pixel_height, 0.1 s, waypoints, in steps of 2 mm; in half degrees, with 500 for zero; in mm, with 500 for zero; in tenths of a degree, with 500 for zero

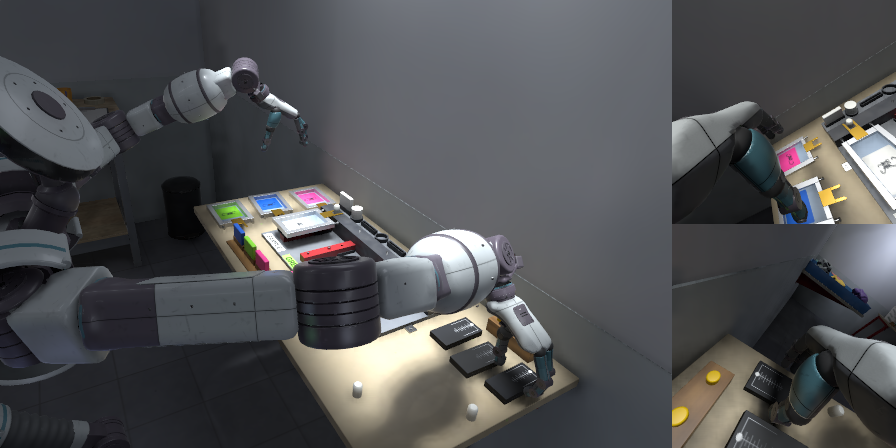R 408 717 730, 0 100 0, 51 0 -86, 68, tips 21 14 153, 30 102 155, 6 102 154. L -150 493 1498, 0 100 0, -86 1 -51, 119, tips 22 14 152, 30 -130 154, 6 -130 154. Base. Camera 1616, 2 46 89, 100 -4 0

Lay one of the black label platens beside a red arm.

R516378440501502500501t500499500i500500500m500500500 L284143562500500501500 B501500500
